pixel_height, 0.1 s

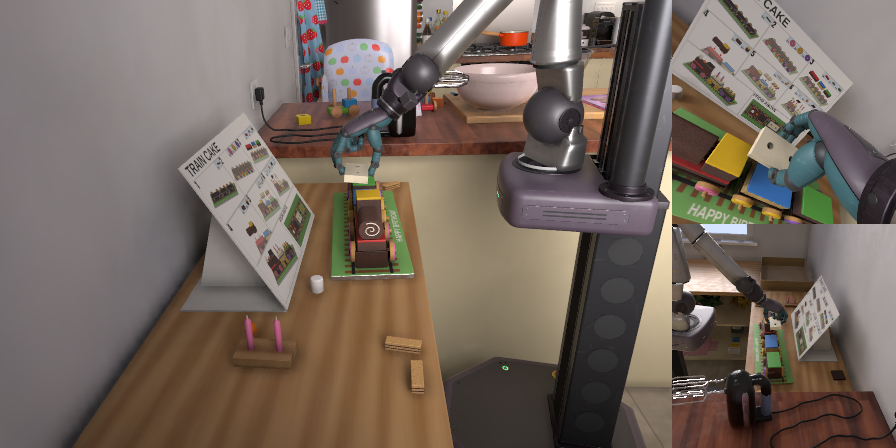R 29 336 1055, -11 99 1, -99 -11 4, 46, tips 16 14 124, 23 76 125, 6 76 126, -10 41 60, -21 40 54. Base. Camera 494, -2 40 92, 100 4 0

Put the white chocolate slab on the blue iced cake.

R362178121500498491485t500506499i500497500m500496500r500500501l501499501 B500500500
